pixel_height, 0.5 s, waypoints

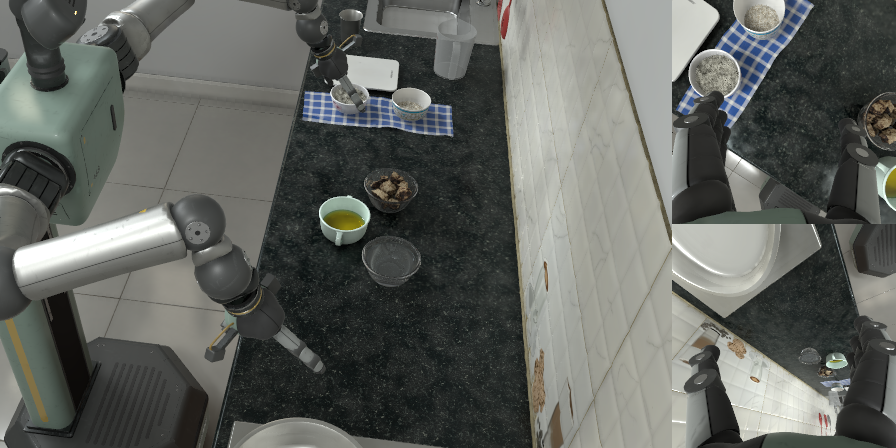R -34 1005 762, 30 93 21, -79 12 61, 126, tips 0 -85 139, 23 83 142, 0 83 141, -23 83 141. L 103 1162 1700, 44 88 19, 41 -1 -91, 126, tips 0 76 145, 23 -74 146, 0 -74 146, -23 -74 147. Camera 1345, 4 69 72, 100 -6 0

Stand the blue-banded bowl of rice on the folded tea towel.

R275342340t500500500i500500500m500499500r500500500 L336092193497501506500t500499500i500500500m500500500r500500500
